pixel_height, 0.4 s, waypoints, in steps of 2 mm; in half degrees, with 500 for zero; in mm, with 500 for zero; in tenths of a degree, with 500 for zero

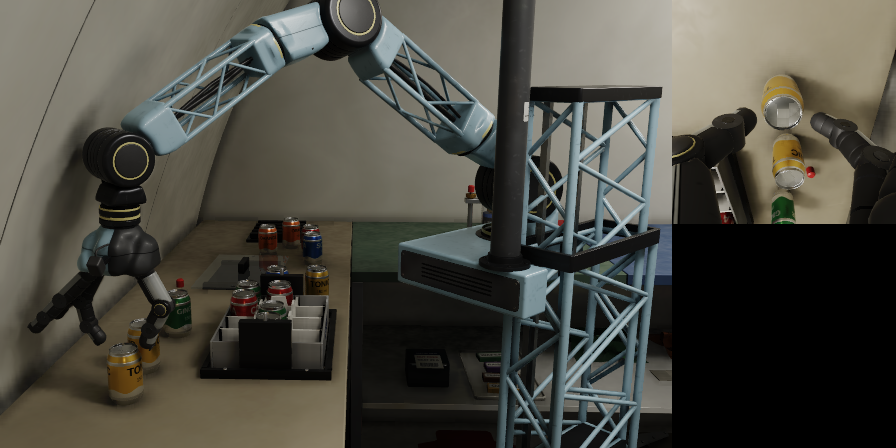R -333 399 1014, -5 100 2, -99 -5 13, 55, tips 0 -40 176, 30 125 157, 0 38 178, -30 124 157. Base. Camera 1362, 0 22 98, 100 0 0

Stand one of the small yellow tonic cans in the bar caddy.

R122345471500500498473t500514500i500499501m500490500r500500500 B500500500
